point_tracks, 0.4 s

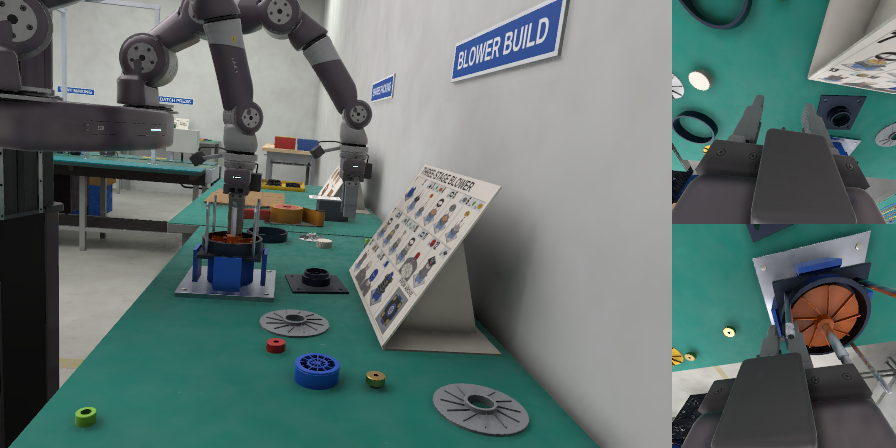R -208 5 1056, -10 98 18, 9 19 -98, 16. L 29 -34 1217, -8 98 18, 8 19 -98, 56. Base. Camera 326, 9 -98 -18
0: (238.4, 167.8, 1.034)
1: (235.3, 223.9, 1.074)
2: (233.5, 227.4, 1.038)
10: (351.7, 158.4, 1.195)
11: (348.8, 211.4, 1.180)
12: (345.7, 206.3, 1.254)
base: (0.000, 0.000, 0.000)

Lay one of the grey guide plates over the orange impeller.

0: (240.7, 131.3, 1.019)
1: (237.7, 189.6, 1.058)
2: (236.0, 191.8, 1.023)
10: (351.0, 158.8, 1.188)
11: (348.1, 212.2, 1.173)
12: (345.0, 207.0, 1.247)
